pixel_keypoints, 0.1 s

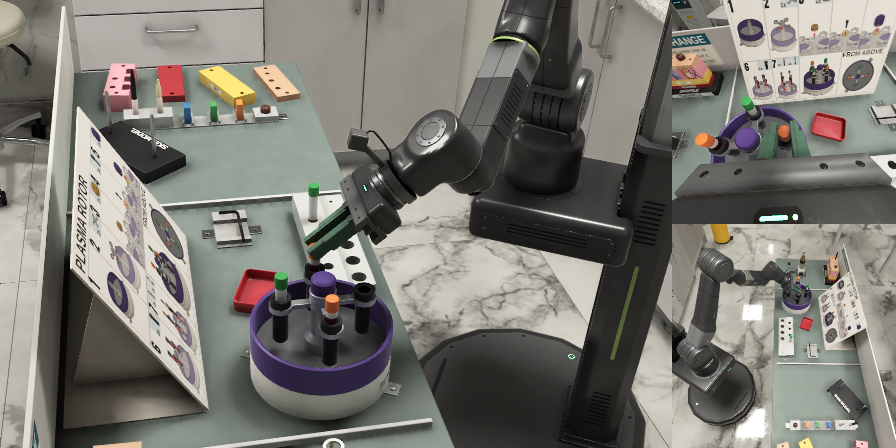R -27 29 1289, -76 60 23, -19 -56 81, 16. Base. Camera 932, 4 -83 -56

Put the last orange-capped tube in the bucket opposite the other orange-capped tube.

R546452500483547495476516505 B500500500
